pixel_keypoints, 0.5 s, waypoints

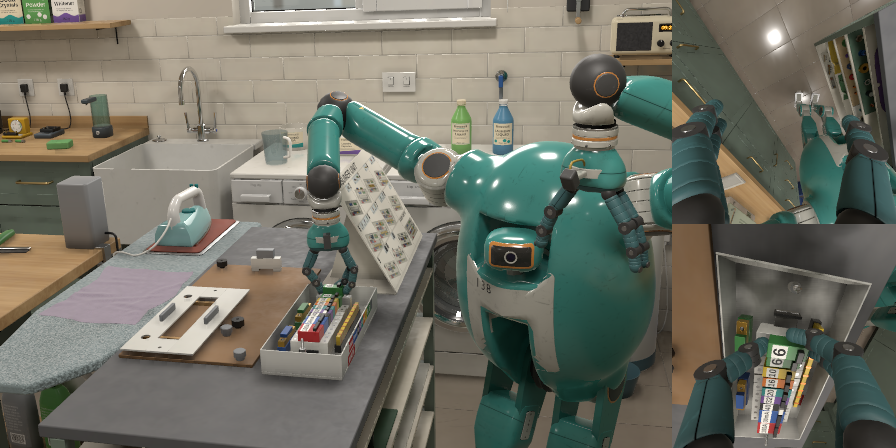R -9 136 1801, 7 95 29, 100 -6 -4, 27, tips 0 -24 145, 12 10 143, -12 30 147. L 356 34 1169, 4 95 30, -72 -18 67, 126, tips 0 75 145, 12 -74 147, -12 -74 147. Base. Camera 1647, -5 -95 -30

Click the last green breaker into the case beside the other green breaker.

R489520499486599499502598499t500514494i500501500m500476493 L754411500
